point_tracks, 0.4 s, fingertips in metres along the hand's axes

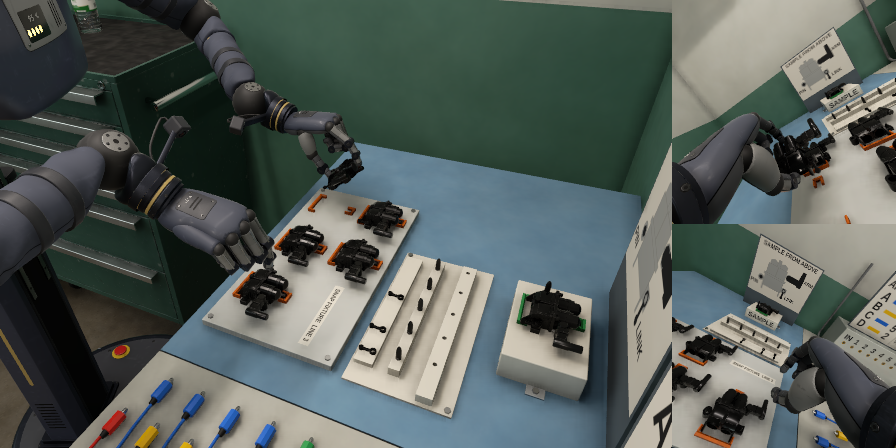R -111 50 678, 35 70 63, 86 2 -50, 14, tips 15 27 124, 15 67 125, 6 43 74, -10 40 66, -21 39 59. L 14 -108 936, 55 81 22, -74 34 58, 33, tips 15 -13 124, 15 -78 125, 6 -45 63, -10 -43 56, -22 -42 51. Base. Camera 552, -2 -81 -59
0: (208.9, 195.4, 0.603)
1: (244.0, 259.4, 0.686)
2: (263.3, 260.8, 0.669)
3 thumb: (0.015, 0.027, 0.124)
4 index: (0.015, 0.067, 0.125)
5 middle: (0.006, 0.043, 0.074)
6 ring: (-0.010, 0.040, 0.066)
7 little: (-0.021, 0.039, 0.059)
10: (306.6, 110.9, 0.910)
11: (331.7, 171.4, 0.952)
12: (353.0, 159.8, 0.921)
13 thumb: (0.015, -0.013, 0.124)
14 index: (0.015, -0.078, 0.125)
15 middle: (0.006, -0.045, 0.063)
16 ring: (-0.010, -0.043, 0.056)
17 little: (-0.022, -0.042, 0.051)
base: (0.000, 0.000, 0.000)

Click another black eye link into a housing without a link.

0: (209.0, 195.4, 0.603)
1: (243.9, 259.4, 0.686)
2: (263.4, 260.9, 0.669)
3 thumb: (0.015, 0.026, 0.124)
7 little: (-0.021, 0.040, 0.059)
10: (313.9, 109.8, 0.898)
11: (332.2, 171.3, 0.948)
12: (348.9, 166.6, 0.927)
13 thumb: (0.017, -0.037, 0.120)
14 index: (0.017, -0.057, 0.121)
16 ring: (-0.011, -0.044, 0.055)
